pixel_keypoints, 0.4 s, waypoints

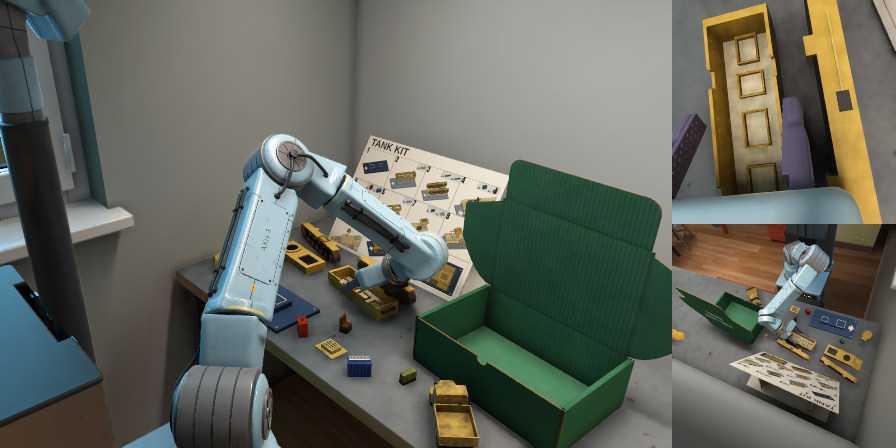R 83 120 1245, -43 31 85, 84 -21 50, 65. Camera 663, 1 -91 -41

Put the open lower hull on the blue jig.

R564568503520595502551580502
